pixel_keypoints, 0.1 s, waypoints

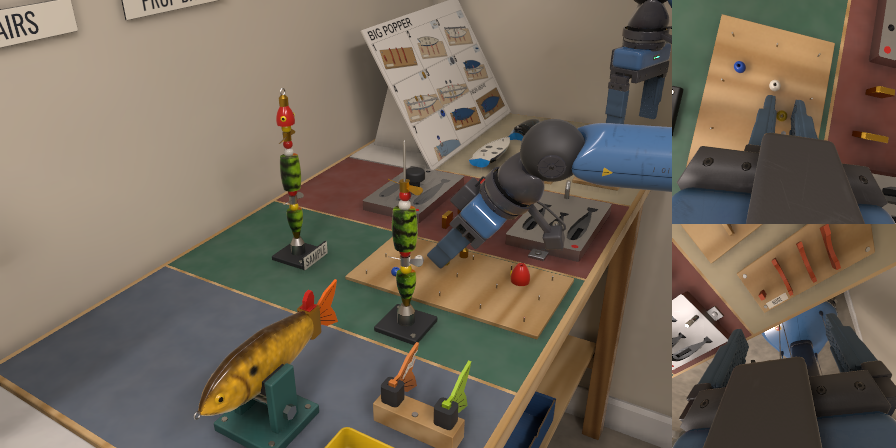R 514 -185 1102, 6 89 46, 80 -31 51, 94. L 156 41 917, -48 58 66, 53 -41 74, 21. Base. Camera 489, -6 -89 -46

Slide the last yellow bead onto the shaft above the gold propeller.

R804236500 L659466500610534494602546505
